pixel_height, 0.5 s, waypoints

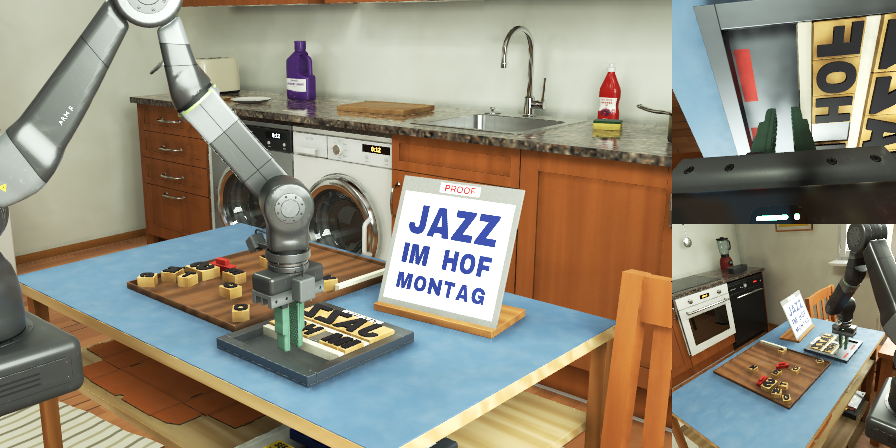R -80 503 1225, 0 100 0, 70 0 71, 16. Base. Camera 530, 0 25 97, 100 1 0

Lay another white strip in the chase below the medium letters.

R290337029500500500500 B500500500
